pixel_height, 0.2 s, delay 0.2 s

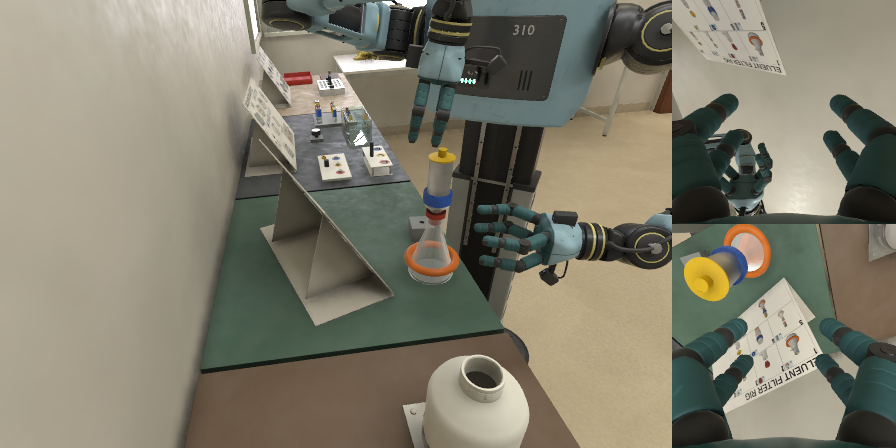R 139 227 630, -15 99 3, -24 -1 -97, 60, tips 19 -38 131, 19 38 131, -19 38 131, -19 -37 131. L 228 374 524, -98 0 21, -21 0 -98, 76, tips 19 46 131, 19 -46 131, -19 -47 131, -19 46 131. Base. Camera 613, -3 54 84, 100 6 0

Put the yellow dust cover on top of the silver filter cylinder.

done
